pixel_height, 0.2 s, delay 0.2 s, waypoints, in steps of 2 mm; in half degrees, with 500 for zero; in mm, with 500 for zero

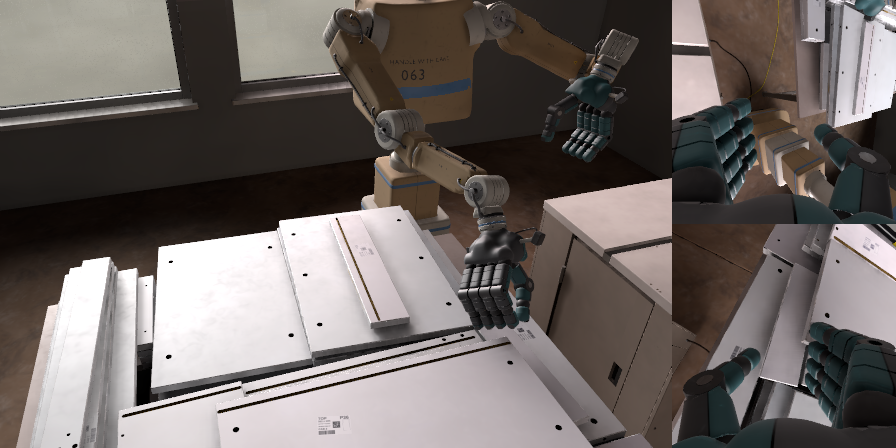R 353 794 886, 13 76 -63, -79 -30 -53, 69, tips 0 -49 180, 43 46 183, 14 46 183, -14 46 183, -43 46 183. L 609 621 1378, -43 86 -27, -86 -48 -18, 90, tips 0 59 180, 43 -56 184, 14 -56 184, -14 -56 184, -43 -56 184. Camera 1683, -1 54 84, 100 1 0

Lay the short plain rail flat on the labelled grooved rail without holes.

R506314442500500500501t500500501i500500500m500500500r500500500l500500500 L564141530500500501501t500500500i500499500m500500500r500501500l500501500
